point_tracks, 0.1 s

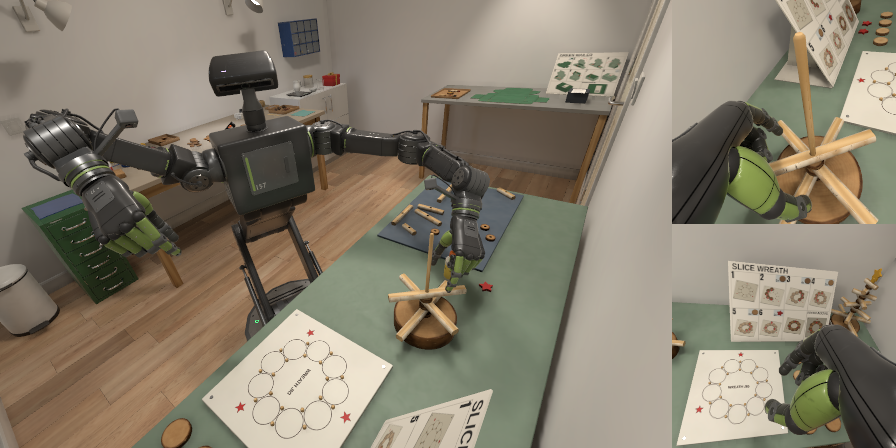R -276 31 535, 46 62 64, 47 44 -77, 18, tips 15 23 124, 15 70 125, 6 43 75, -10 40 66, -21 39 60. L 244 114 736, -33 82 46, -10 -51 85, 51, tips 16 -2 124, 15 -94 125, 6 -43 74, -10 -40 66, -21 -39 60. Base. Camera 671, -9 -83 -55
0: (105.5, 193.5, 0.459)
1: (170.6, 236.2, 0.550)
2: (172.2, 247.2, 0.520)
3: (0.015, 0.023, 0.124)
4: (0.015, 0.070, 0.125)
5: (0.006, 0.043, 0.075)
6: (-0.010, 0.040, 0.066)
7: (-0.021, 0.039, 0.060)
10: (467.5, 229.8, 0.680)
11: (434.8, 262.5, 0.766)
12: (446.6, 282.4, 0.705)
13: (0.016, -0.002, 0.124)
14: (0.015, -0.094, 0.125)
15: (0.006, -0.043, 0.074)
16: (-0.010, -0.040, 0.066)
17: (-0.021, -0.039, 0.060)
base: (0.000, 0.000, 0.000)

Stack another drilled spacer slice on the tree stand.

0: (106.1, 192.7, 0.459)
1: (170.9, 235.7, 0.550)
2: (172.5, 246.5, 0.521)
3: (0.015, 0.024, 0.124)
10: (465.0, 215.5, 0.727)
11: (435.2, 251.0, 0.801)
12: (446.2, 264.3, 0.754)
13: (0.016, -0.013, 0.112)
14: (0.016, -0.080, 0.110)
16: (-0.010, -0.040, 0.065)
